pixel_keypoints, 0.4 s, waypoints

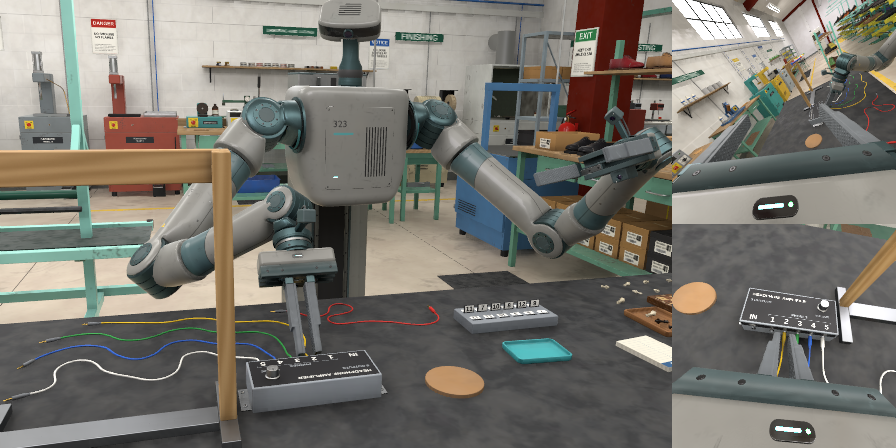R -44 197 899, 17 87 -47, -97 5 -25, 15. L 410 -98 972, -82 19 -55, -51 22 83, 128. Camera 439, 2 -97 -23

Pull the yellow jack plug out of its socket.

R462589495483691494462694494 L773401500701432500774393500
